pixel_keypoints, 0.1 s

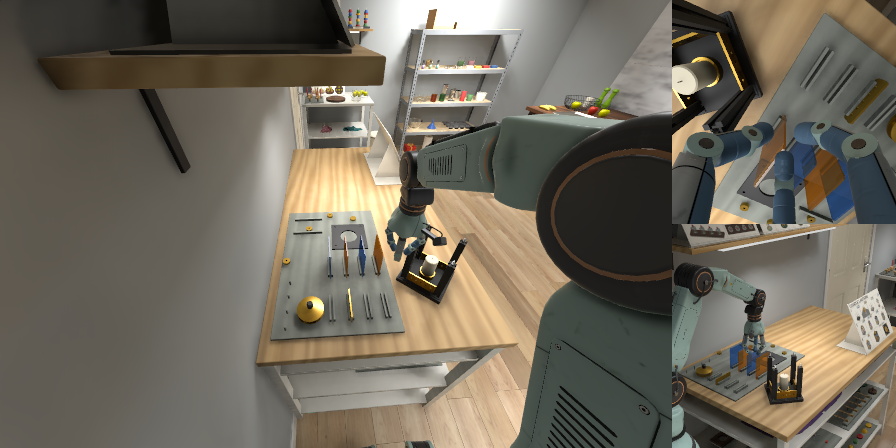R 177 76 620, 1 75 67, -100 6 -6, 22, tips 0 -19 147, 16 9 146, -16 10 146. Base. Head -5 41. Camera 657, 0 -75 -66

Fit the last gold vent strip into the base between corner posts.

R554507490555550501539560479i500500500m500500500
